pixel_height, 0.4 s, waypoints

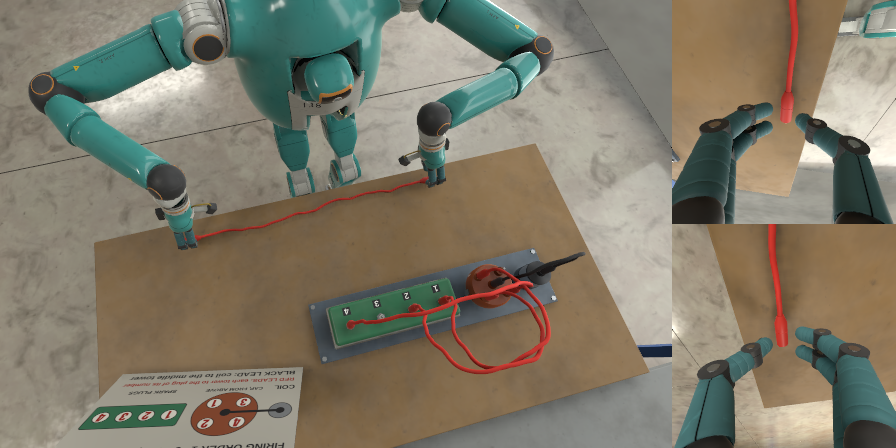R -369 903 300, -16 98 -14, 26 -10 -96, 25, tips 0 -21 145, 12 21 147, -12 21 146. L 260 902 475, 20 98 -4, -28 9 96, 25, tips 0 22 146, 12 -20 147, -12 -20 147. Base. Camera 951, 1 94 34, 100 -1 0

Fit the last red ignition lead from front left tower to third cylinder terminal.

R191236019499499500490t500505500i500496500m500496500 L426177020500500500488t500494500i500507500m500505500 B500500500
